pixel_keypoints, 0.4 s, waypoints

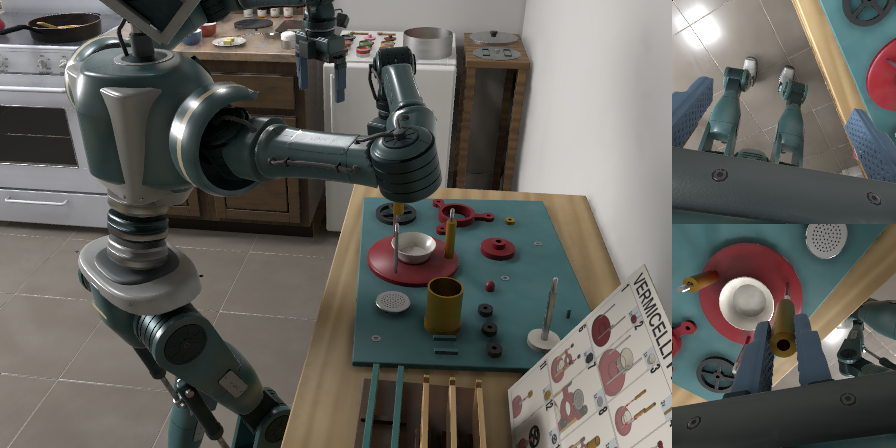R 118 -83 1180, 9 89 44, -70 37 -61, 18. L -32 -292 1393, 1 86 50, 67 37 -65, 110. Base. Camera 1608, -1 -86 -50

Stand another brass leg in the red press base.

R558349507567438505556446508 L483216500 B500500500
